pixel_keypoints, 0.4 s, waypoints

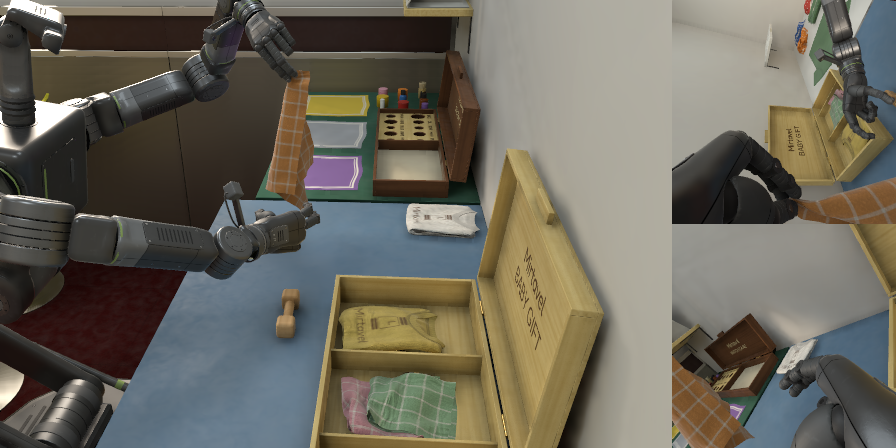R -102 -24 1295, -10 -27 96, 99 -6 9, 76, tips 15 1 124, 23 92 126, 6 92 125, -10 40 66, -22 39 60. L -96 -310 1347, 65 73 22, -1 -27 96, 0, tips 12 -38 125, 24 -49 125, 7 -51 125, -10 -43 56, -22 -42 51. Base. Camera 1561, -1 -88 -47

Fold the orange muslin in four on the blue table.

R460506512431480507475474511t500500500i500499500m500499500r500500499l500500500 L417204519453274506450275506t504481493i498508497m499508496r500500500l500500500 B500500500
